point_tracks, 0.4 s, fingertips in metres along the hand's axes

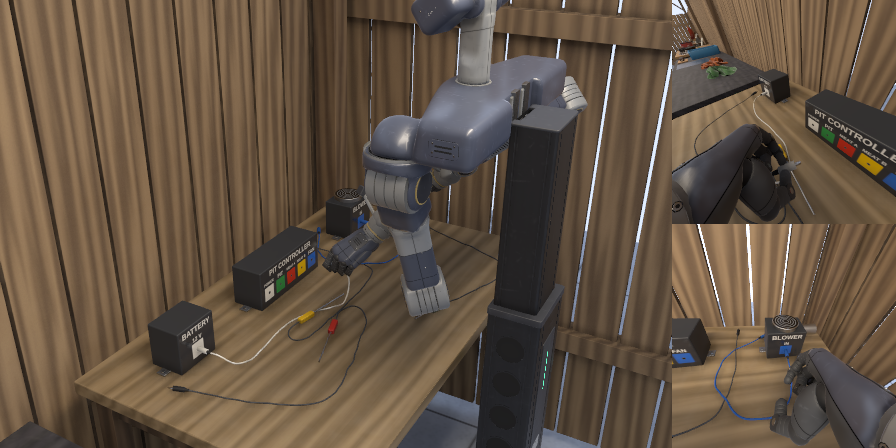R 190 -31 2137, -41 89 19, -48 -38 79, 12, tips 17 28 107, 17 66 108, 6 44 74, -10 40 66, -21 39 60. L 0 112 1891, -30 63 71, 76 -29 58, 1, tips 18 -34 106, 19 -56 108, 7 -45 62, -10 -43 56, -22 -42 51. Base. Camera 1048, -1 -90 -44
0: (420.3, 173.4, 2.114)
1: (405.4, 214.0, 2.124)
2: (399.2, 209.8, 2.149)
3 thumb: (0.017, 0.028, 0.107)
4 index: (0.017, 0.066, 0.108)
5 middle: (0.006, 0.044, 0.074)
6 ring: (-0.010, 0.040, 0.066)
7 little: (-0.021, 0.039, 0.060)
10: (349.8, 238.2, 1.805)
11: (338.1, 266.5, 1.897)
12: (331.8, 269.3, 1.885)
13 thumb: (0.018, -0.034, 0.106)
14 index: (0.019, -0.056, 0.108)
15 middle: (0.007, -0.045, 0.062)
16 ring: (-0.010, -0.043, 0.056)
17 little: (-0.022, -0.042, 0.051)
base: (0.000, 0.000, 0.000)

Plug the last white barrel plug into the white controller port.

0: (420.4, 173.4, 2.114)
1: (405.5, 214.0, 2.124)
2: (399.2, 209.7, 2.149)
4 index: (0.017, 0.067, 0.108)
7 little: (-0.022, 0.039, 0.059)
10: (327.0, 255.5, 1.805)
11: (311.6, 285.2, 1.888)
12: (306.8, 288.6, 1.874)
13 thumb: (0.018, -0.039, 0.104)
14 index: (0.020, -0.051, 0.105)
15 middle: (0.007, -0.045, 0.064)
17 little: (-0.021, -0.042, 0.052)
